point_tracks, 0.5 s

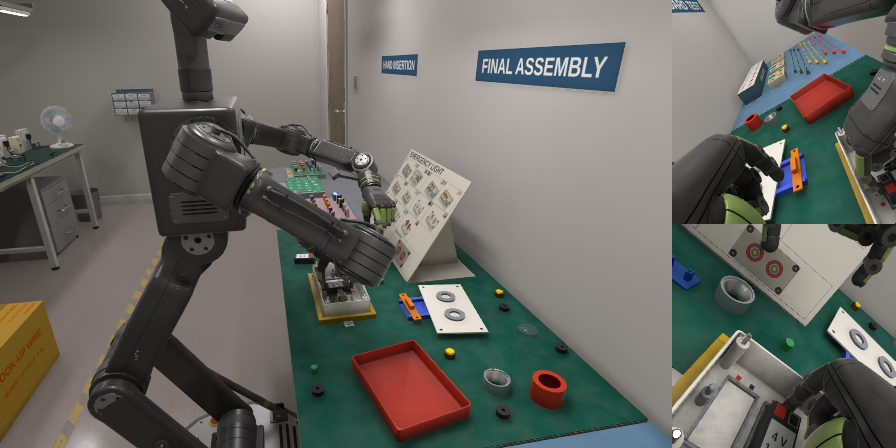R 6 157 1066, 1 93 37, 98 -8 16, 37, tips 14 11 124, 15 81 125, 7 45 63, -10 43 56, -22 42 51. L 102 30 1112, -1 100 5, -31 -5 95, 50, tips 15 -2 124, 16 -91 125, 6 -44 74, -10 -40 66, -22 -39 60. Base. Camera 564, -1 -93 -37
0: (336.6, 241.2, 1.022)
1: (326.5, 284.5, 1.061)
2: (347.9, 282.2, 1.070)
3: (0.014, 0.011, 0.124)
4: (0.015, 0.081, 0.125)
5: (0.007, 0.045, 0.063)
6: (-0.010, 0.043, 0.056)
7: (-0.022, 0.042, 0.051)
10: (373.0, 189.8, 1.106)
11: (367.6, 233.1, 1.145)
12: (377.9, 235.0, 1.078)
13: (0.015, -0.002, 0.124)
14: (0.016, -0.091, 0.125)
15: (0.006, -0.044, 0.074)
16: (-0.010, -0.040, 0.066)
17: (-0.022, -0.039, 0.060)
base: (0.000, 0.000, 0.000)

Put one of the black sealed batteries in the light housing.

0: (336.9, 242.1, 1.023)
1: (329.5, 285.0, 1.063)
2: (345.4, 283.3, 1.070)
3: (0.015, 0.017, 0.124)
4: (0.016, 0.075, 0.125)
5: (0.007, 0.044, 0.063)
6: (-0.010, 0.044, 0.055)
10: (373.0, 189.8, 1.106)
11: (367.6, 233.2, 1.145)
12: (377.9, 235.1, 1.078)
17: (-0.021, -0.039, 0.060)
